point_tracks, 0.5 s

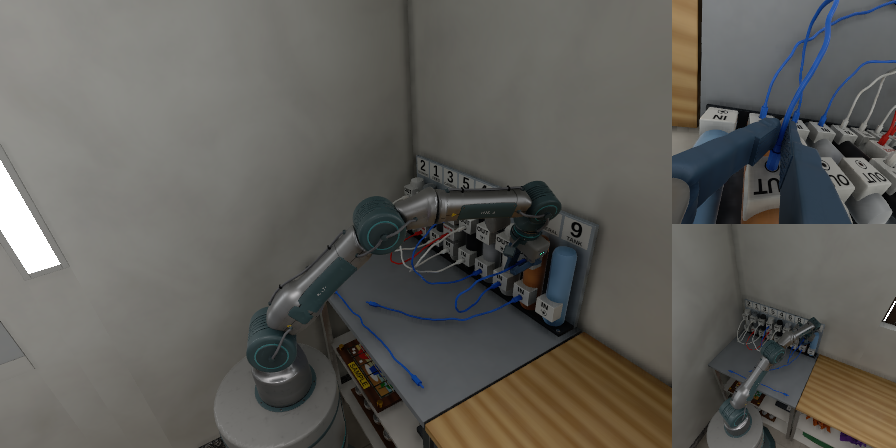R 489 120 1068, 8 69 72, -44 -62 65, 7. Base. Camera 867, -13 -87 -48
0: (522.2, 237.6, 0.982)
1: (514.2, 269.5, 1.060)
2: (507.2, 262.8, 1.077)
base: (0.000, 0.000, 0.000)

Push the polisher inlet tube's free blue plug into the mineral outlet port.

0: (521.3, 238.5, 0.984)
1: (513.6, 269.8, 1.063)
2: (507.1, 263.6, 1.079)
base: (0.001, 0.000, 0.000)
